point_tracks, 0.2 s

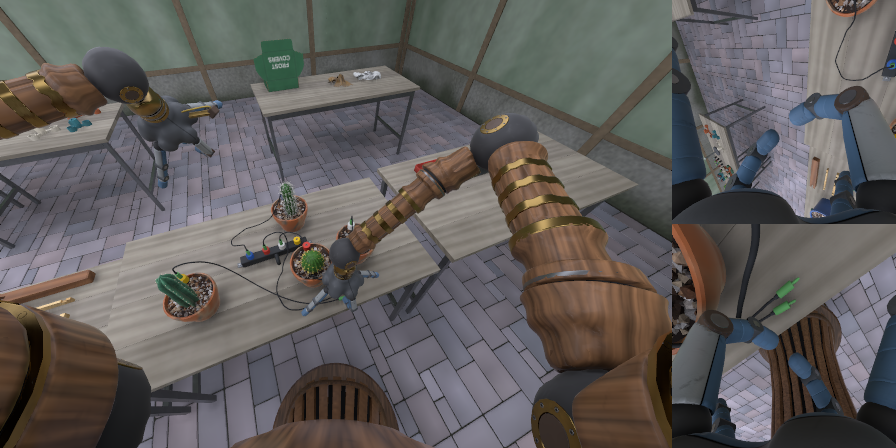R 23 256 811, 0 63 78, 47 68 -56, 25, tips 0 -22 163, 146 0 157, 0 22 163, -145 0 159. L -424 -232 664, -17 8 98, 86 49 11, 25, tips 0 22 163, 144 0 159, 0 -23 163, -140 0 163. Base. Camera 886, 0 -63 -77
0: (342.1, 279.2, 0.718)
1: (338.3, 288.3, 0.824)
2: (344.3, 299.1, 0.799)
3: (0.000, -0.022, 0.163)
4: (0.146, 0.000, 0.157)
5: (0.000, 0.022, 0.163)
6: (-0.145, 0.000, 0.159)
10: (169.5, 123.9, 0.547)
11: (199.2, 148.8, 0.667)
12: (184.9, 140.6, 0.662)
13: (0.000, 0.022, 0.163)
14: (0.144, 0.000, 0.159)
15: (0.000, -0.023, 0.163)
16: (-0.140, 0.000, 0.163)
base: (0.000, 0.000, 0.000)

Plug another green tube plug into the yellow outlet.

0: (342.0, 280.9, 0.729)
1: (338.1, 289.8, 0.834)
2: (344.5, 300.3, 0.810)
5: (0.000, 0.023, 0.163)
6: (-0.146, 0.000, 0.157)
10: (169.3, 123.6, 0.546)
11: (199.2, 148.5, 0.666)
12: (184.8, 140.3, 0.662)
14: (0.146, 0.000, 0.157)
16: (-0.145, 0.000, 0.158)
